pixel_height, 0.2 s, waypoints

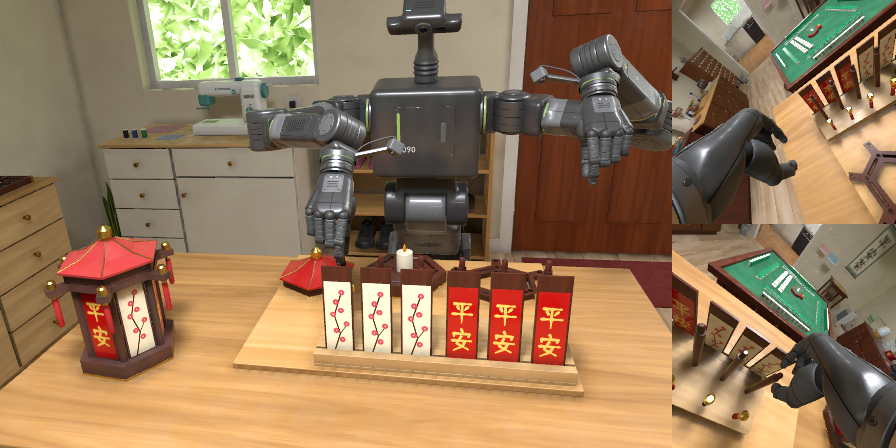R -12 391 851, -1 100 -7, -20 -7 -98, 15, tips 15 26 124, 15 68 126, 6 43 74, -10 40 66, -21 39 60. L 439 298 929, -1 100 -6, 20 6 98, 18, tips 15 -24 124, 15 -70 126, 6 -43 74, -10 -40 66, -21 -39 59. Base. Camera 589, -2 37 93, 100 6 0

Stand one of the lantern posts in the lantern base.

R341263177500500500494t500504500i500494500m500500500r500500500l500500500 L589173291500500500501t500500500i500500500m500500499r500500500l500500500 B500500500
